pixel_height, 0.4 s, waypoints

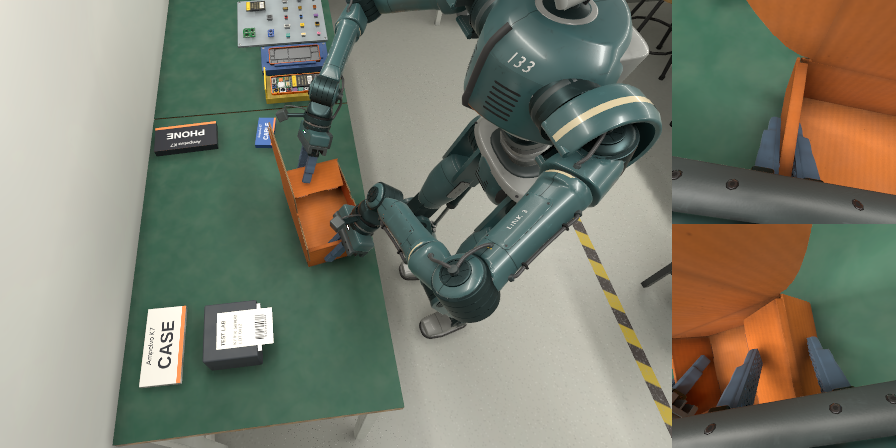R -78 882 679, -26 83 -50, -29 42 86, 50. L -14 921 469, -56 80 -20, -30 3 95, 9. Base. Camera 952, 0 86 51, 100 0 0

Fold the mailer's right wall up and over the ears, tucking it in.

R303177040533500512477 L328253030496500500496 B500500500
